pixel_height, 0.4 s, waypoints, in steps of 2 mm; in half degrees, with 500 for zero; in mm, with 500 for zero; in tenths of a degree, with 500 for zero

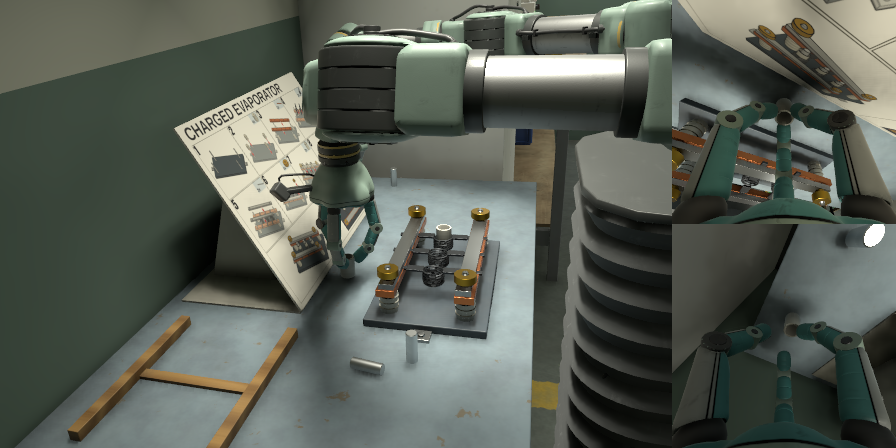R -11 381 1258, -11 99 7, -33 3 -94, 34, tips 0 -25 146, 22 12 146, -22 12 146. L -14 399 811, 0 100 0, -66 0 76, 17, tips 0 17 146, 14 -8 146, -14 -9 146. Base. Camera 1289, -3 39 92, 100 8 0

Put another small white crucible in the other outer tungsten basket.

R343157454500500500499t500500500i500500500m500500500 L360219477500500500485t500490495i487508493m513508493 B500500500
